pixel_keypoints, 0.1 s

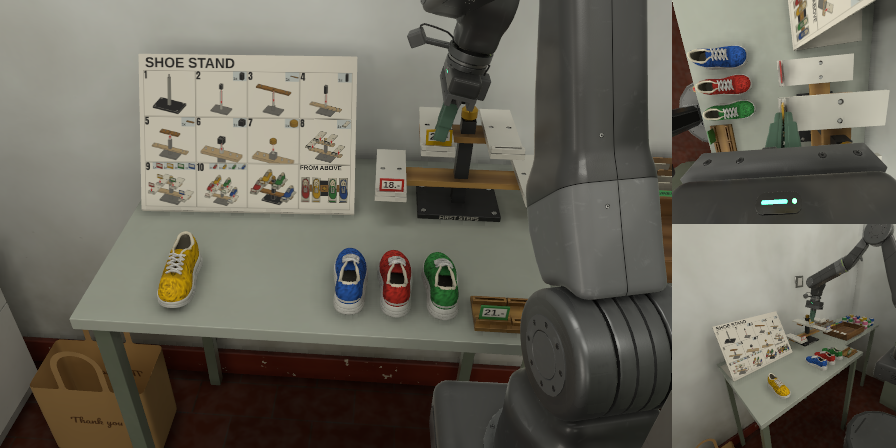R 177 -155 1012, -21 77 60, 8 -60 80, 2. Base. Camera 687, 0 -80 -60

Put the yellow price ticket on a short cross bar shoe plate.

R630268502604368503604362499 B500500500
